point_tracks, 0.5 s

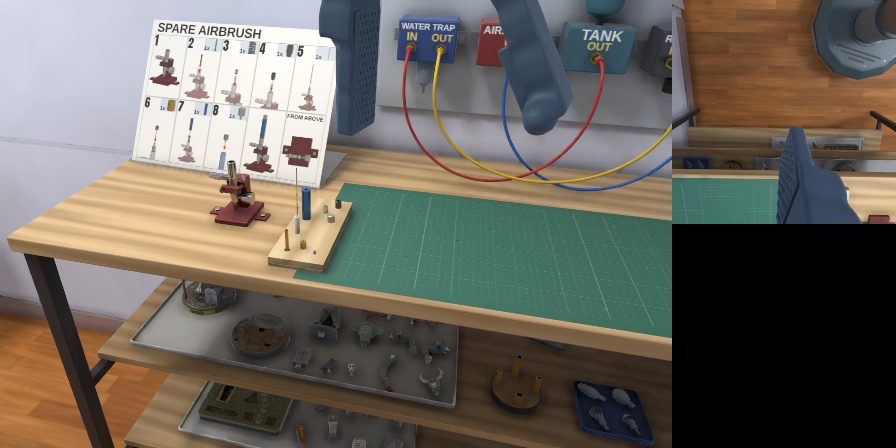R 17 -67 293, -2 87 49, -87 -25 42, 90. Camera 417, 1 -87 -50
0: (376.0, -141.4, 0.234)
1: (455.3, 125.0, 0.270)
2: (287.2, 95.4, 0.317)

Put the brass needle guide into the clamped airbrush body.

0: (320.2, -51.0, 0.352)
1: (356.7, 121.0, 0.398)
2: (287.5, 108.7, 0.425)
